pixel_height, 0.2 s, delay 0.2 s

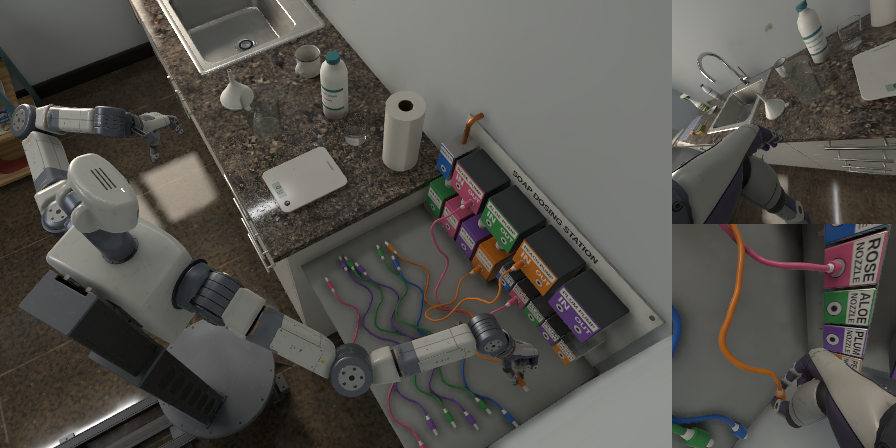R 408 1310 293, 22 73 -65, 74 31 60, 3, tips 15 33 124, 16 59 125, 7 45 63, -10 43 56, -22 42 51. L -525 1104 904, 0 100 0, -47 0 -88, 96, tips 15 12 123, 21 -106 124, 4 -106 125, -13 -107 122, -28 -104 102. Base. Camera 1375, -4 87 50, 100 4 0

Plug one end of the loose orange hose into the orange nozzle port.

R526373092483453518497t502520492i503480492m500500500r500500500l501499501 L166144272500500500500 B500500500
